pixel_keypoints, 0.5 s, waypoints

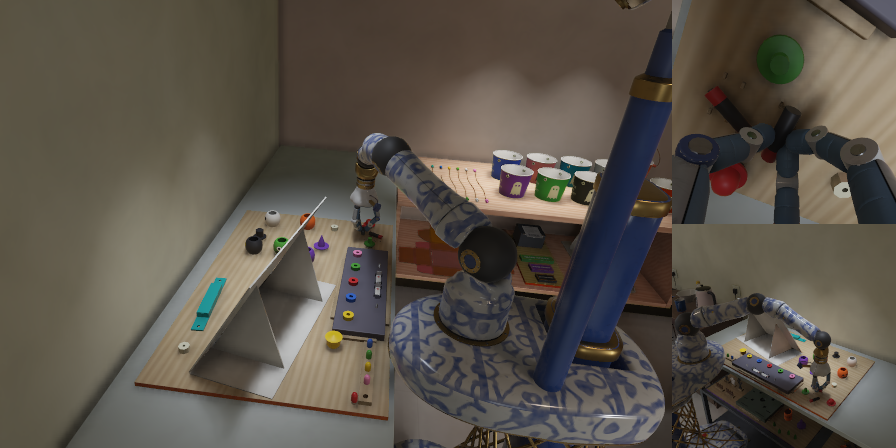R 86 10 1559, -6 88 47, -99 -11 8, 7, tips 0 -17 146, 8 6 144, -5 6 146. Base. Camera 787, 6 -88 -47

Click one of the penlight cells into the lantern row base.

R532455433532507435526507435t500511495i493495495m511489492 B500500500
